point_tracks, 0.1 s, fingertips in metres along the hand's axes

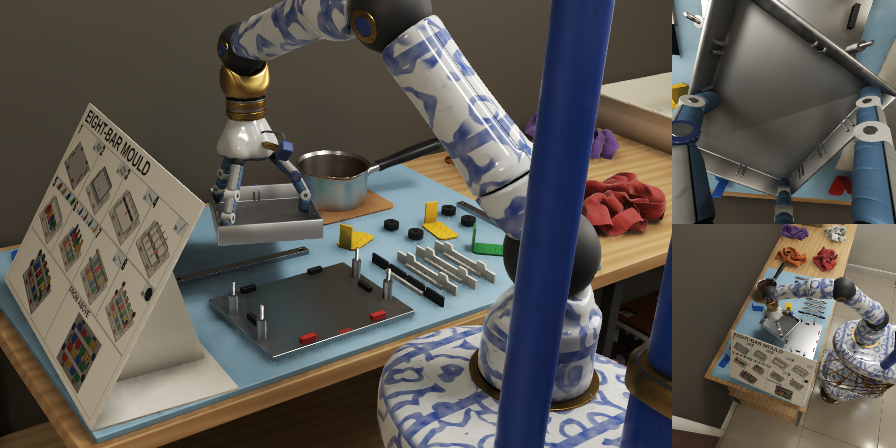R -132 -21 1448, 1 93 36, -98 8 -19, 142, tips 0 -82 142, 81 46 143, -78 45 145. Base. Camera 701, 4 -91 -41
0: (246.2, 134.1, 1.405)
1: (301.3, 205.3, 1.463)
2: (196.6, 213.6, 1.433)
3 thumb: (0.000, -0.082, 0.142)
4 index: (0.081, 0.046, 0.143)
5 middle: (-0.078, 0.045, 0.145)
base: (0.000, 0.000, 0.000)

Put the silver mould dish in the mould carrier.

0: (256.7, 134.8, 1.384)
1: (307.0, 201.9, 1.464)
2: (211.1, 221.7, 1.387)
3 thumb: (0.000, -0.127, 0.107)
4 index: (0.092, 0.067, 0.117)
5 middle: (-0.091, 0.068, 0.118)
